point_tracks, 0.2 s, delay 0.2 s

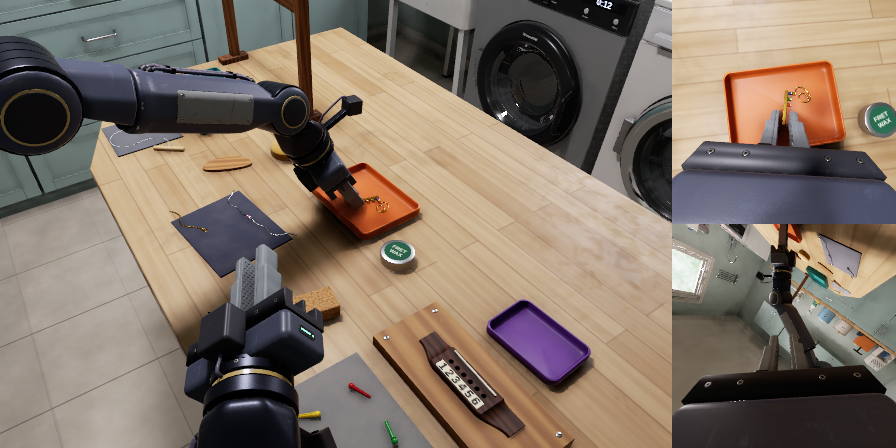R -74 40 510, -8 -66 74, -78 51 37, 15. L 29 -44 902, 49 51 71, 36 61 -70, 14. Camera 584, -1 -75 -66
0: (251.6, 377.6, 0.421)
1: (269.3, 256.6, 0.504)
2: (242.3, 274.5, 0.516)
10: (315.1, 152.6, 0.818)
11: (356.5, 202.3, 0.890)
12: (348.6, 190.4, 0.914)

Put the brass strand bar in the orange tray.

0: (251.7, 377.7, 0.421)
1: (269.3, 256.6, 0.504)
2: (242.3, 274.5, 0.516)
10: (312.5, 144.6, 0.806)
11: (354.7, 195.6, 0.879)
12: (346.7, 183.7, 0.902)
